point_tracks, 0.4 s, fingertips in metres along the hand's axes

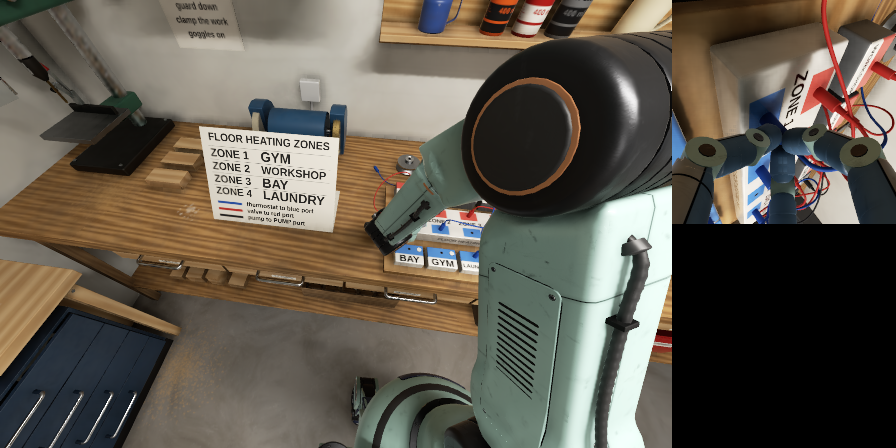R 223 -6 715, 46 -9 88, 40 -87 -30, 2, tips 0 -11 147, 6 3 144, -8 3 144. Base. Camera 675, 0 -58 -82
0: (400.5, 225.1, 0.608)
1: (407.3, 224.2, 0.718)
2: (410.9, 218.0, 0.711)
3 thumb: (0.000, -0.011, 0.147)
4 index: (0.006, 0.003, 0.144)
5 middle: (-0.008, 0.003, 0.144)
base: (0.000, 0.000, 0.000)

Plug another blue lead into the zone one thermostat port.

0: (400.9, 224.0, 0.606)
1: (407.7, 223.3, 0.716)
2: (411.0, 217.5, 0.710)
3 thumb: (0.000, -0.008, 0.145)
4 index: (-0.007, -0.003, 0.135)
5 middle: (0.005, -0.003, 0.136)
